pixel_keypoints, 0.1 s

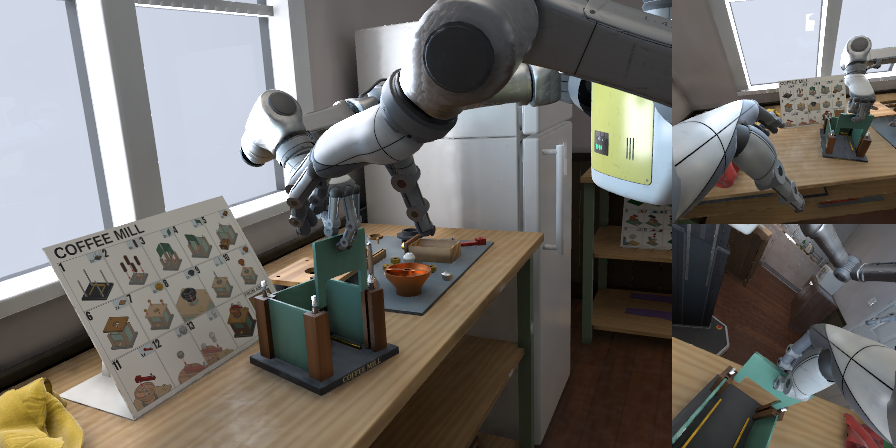R 6 28 967, 9 98 18, 74 6 -67, 0, tips 17 41 134, 25 58 135, 8 57 135, -12 46 60. L 33 -10 616, 15 71 69, 95 9 -31, 104, tips 9 10 133, 25 -112 135, 6 -113 135, -11 -113 131. Base. Camera 473, -8 -97 -23

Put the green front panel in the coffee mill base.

R497418500500527498506529502t496528487i497487494m498487493 B500500500
